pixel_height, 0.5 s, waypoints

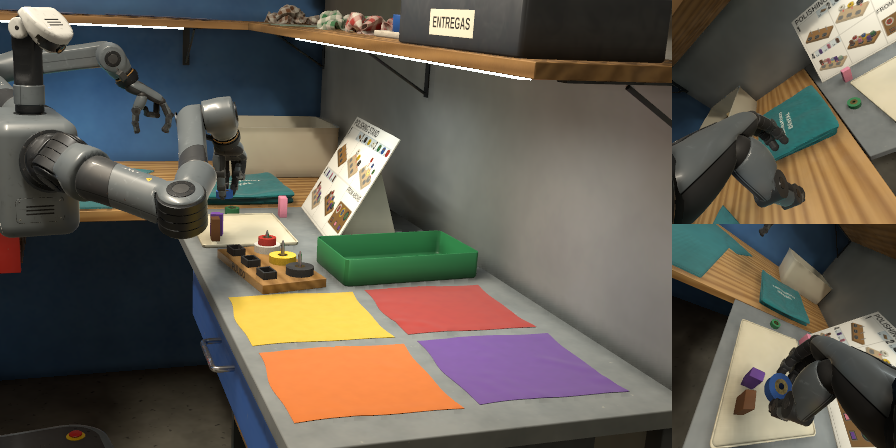R -242 424 1990, 0 100 1, 17 -1 99, 31, tips 16 21 123, 26 70 125, 6 67 125, -14 43 56. L -502 341 2390, 1 100 0, -87 1 -49, 65, tips 17 -6 124, 27 -87 124, 6 -88 124, -13 -40 67. Base. Camera 549, 1 24 97, 100 -5 0

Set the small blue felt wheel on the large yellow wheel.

R265207124500535500486t502516497i499490498m500493498r500500500 L150127208500500500499t500500500i500500500m500500500r500500500 B500500500
